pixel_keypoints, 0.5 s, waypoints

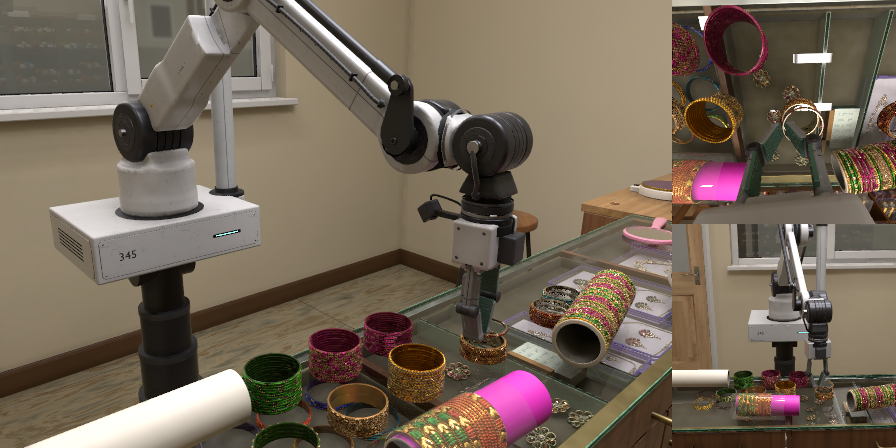R 188 141 733, -1 96 28, 65 -21 73, 6. Camera 1252, 0 -96 -28

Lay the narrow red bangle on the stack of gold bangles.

R644546504633676507640668501
